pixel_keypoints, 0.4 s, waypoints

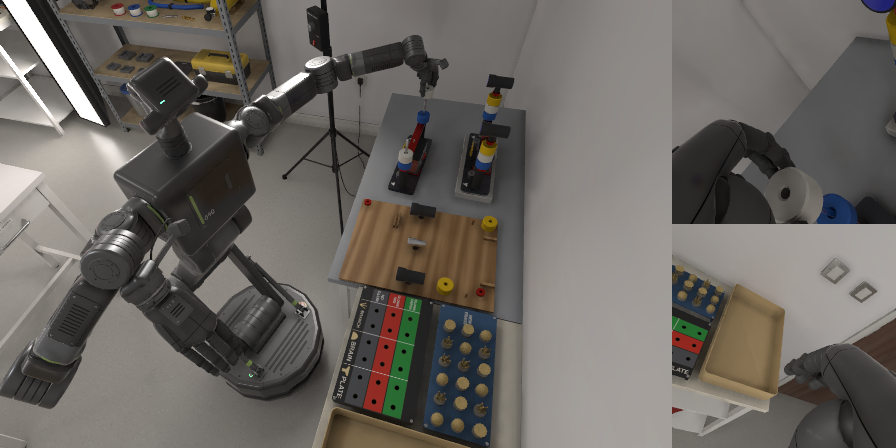R -222 203 712, 5 62 79, 84 40 -36, 96, tips 15 -12 123, 21 106 124, 4 106 125, -13 107 122, -28 104 102. L 334 -493 1464, 7 62 78, -59 66 -47, 38, tips 14 -19 124, 24 -72 125, 6 -71 125, -10 -43 56, -22 -41 51. Base. Camera 1126, -5 -61 -79

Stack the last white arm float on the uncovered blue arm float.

R353622500 L592263514586312516591303511t503474494i498514497m500512496r500500500l501501501 B500500500
